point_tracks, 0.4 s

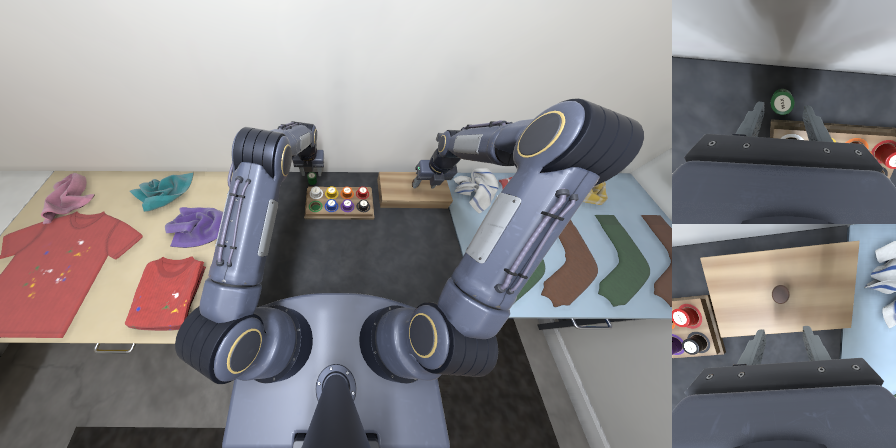R 315 -141 799, 0 31 95, 100 1 -1, 53. L -99 -209 910, 0 31 95, 100 1 -1, 56. Base. Head 0 60. Camera 1552, 0 -50 -87
0: (438.0, 165.0, 0.685)
1: (413.1, 183.5, 0.799)
2: (433.6, 183.7, 0.799)
10: (306.9, 153.7, 0.796)
11: (319.9, 171.6, 0.909)
12: (301.2, 171.5, 0.910)
base: (0.000, 0.000, 0.000)
head: (0.001, 1.048)

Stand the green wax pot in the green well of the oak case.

10: (307.4, 157.7, 0.818)
11: (320.0, 174.6, 0.932)
12: (301.8, 174.5, 0.932)
